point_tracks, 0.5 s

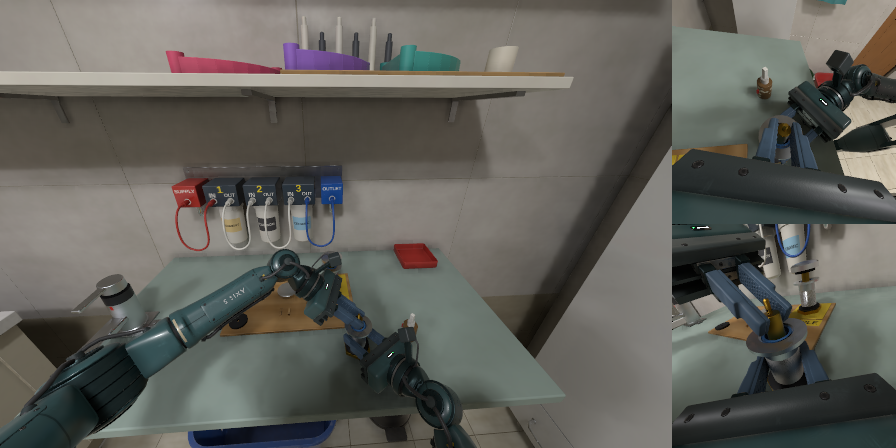R 49 266 540, -60 -19 78, 79 -27 55, 40. L 50 215 511, 78 60 14, -19 45 -87, 18. Base. Camera 521, 0 -89 -45
0: (395.5, 367.3, 0.447)
1: (345.7, 340.0, 0.524)
2: (364.1, 326.7, 0.556)
10: (314.8, 288.0, 0.493)
11: (355.9, 324.5, 0.494)
12: (357.6, 310.9, 0.527)
base: (0.000, 0.000, 0.000)

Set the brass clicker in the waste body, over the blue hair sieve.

0: (395.9, 368.3, 0.447)
1: (347.6, 339.7, 0.527)
2: (363.0, 328.5, 0.554)
10: (323.2, 278.2, 0.524)
11: (355.0, 322.5, 0.501)
12: (359.5, 316.5, 0.516)
